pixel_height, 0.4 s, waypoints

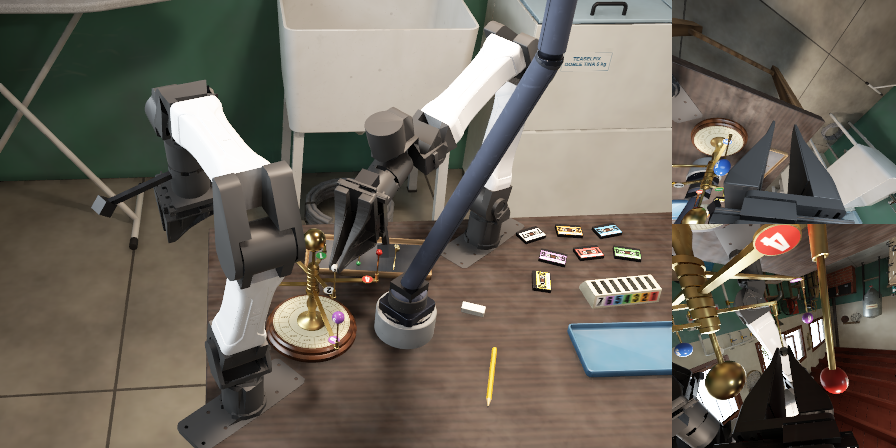R 34 760 932, -49 25 -83, 86 1 -51, 11. L -227 770 1011, 0 97 24, -41 -22 89, 24. Camera 946, 2 59 80, 100 -4 0

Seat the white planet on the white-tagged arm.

R336263186500500500515 L168230177499501500500
